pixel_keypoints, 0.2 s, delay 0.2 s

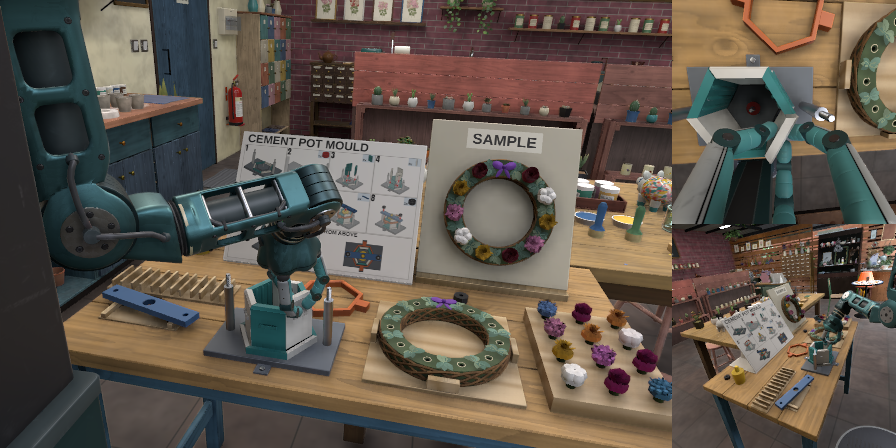R -62 132 797, 9 83 55, 74 31 -60, 12, tips 0 -17 153, 11 6 151, -11 7 150. Base. Camera 520, 4 -93 -37

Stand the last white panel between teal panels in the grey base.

R451539505459621501467628510t500514493i497493498m501493499
